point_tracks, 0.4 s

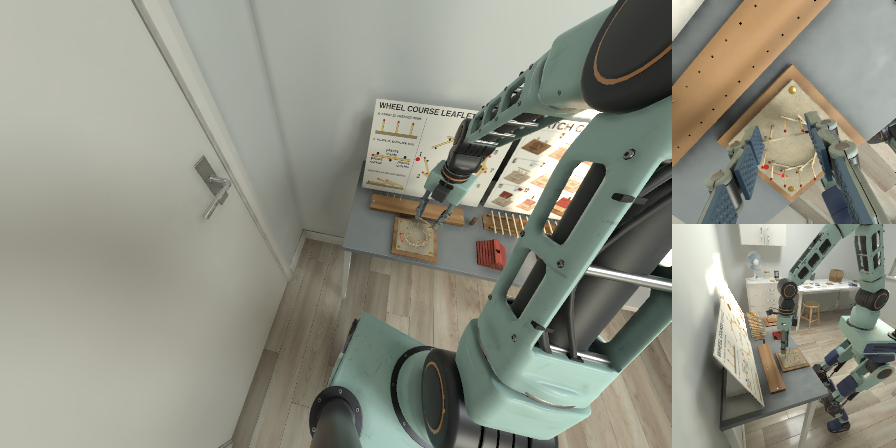R 283 -19 683, 1 55 84, 73 57 -38, 46. Camera 649, 0 -54 -84
0: (443.4, 190.4, 0.583)
1: (418.4, 210.8, 0.696)
2: (437.5, 222.8, 0.671)

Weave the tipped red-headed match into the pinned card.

0: (442.9, 191.7, 0.586)
1: (418.7, 212.2, 0.698)
2: (436.4, 223.4, 0.675)
